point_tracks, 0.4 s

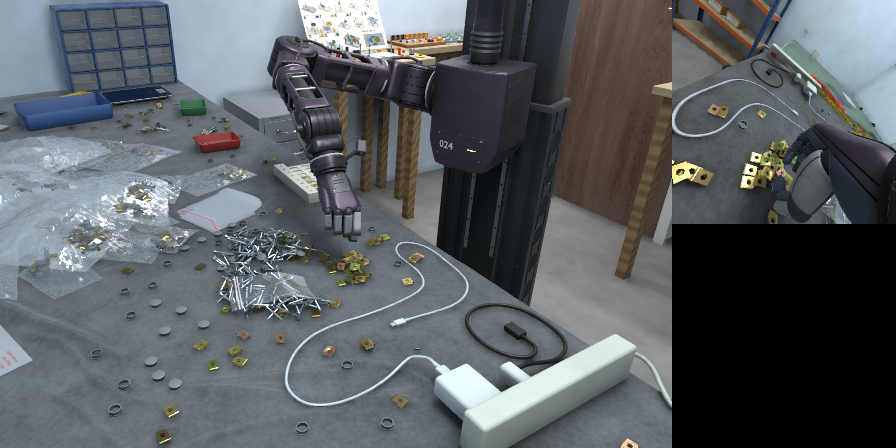R 19 24 980, 0 89 46, 36 43 -83, 9, tips 14 24 90, 15 54 92, 5 36 62, -9 34 55, -18 33 50. Base. Camera 512, 1 -89 -45
0: (346.0, 173.7, 0.924)
1: (342.6, 232.9, 0.992)
2: (348.5, 240.2, 0.968)
3: (0.014, 0.024, 0.090)
4: (0.015, 0.054, 0.092)
5: (0.005, 0.036, 0.062)
6: (-0.009, 0.034, 0.055)
7: (-0.018, 0.033, 0.050)
base: (0.000, 0.000, 0.000)

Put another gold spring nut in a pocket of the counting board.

0: (391.8, 189.4, 0.869)
1: (384.8, 251.0, 0.936)
2: (391.7, 259.4, 0.912)
4: (0.015, 0.053, 0.092)
5: (0.005, 0.037, 0.061)
7: (-0.018, 0.033, 0.049)
